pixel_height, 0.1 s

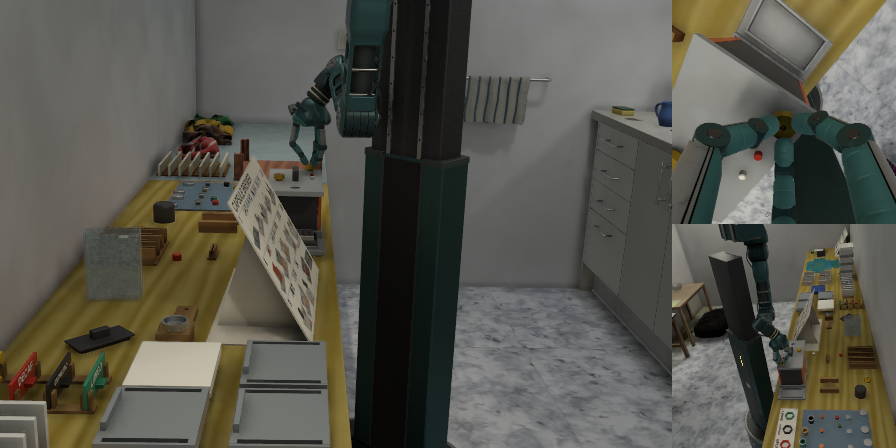R -52 429 2129, 0 100 0, 99 0 13, 15, tips 0 -14 152, 15 9 153, -14 8 152. Base. Camera 620, 1 27 96, 100 -3 0

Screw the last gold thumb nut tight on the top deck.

R310161185500548499499t500499500i499499500m500499500 B500500500
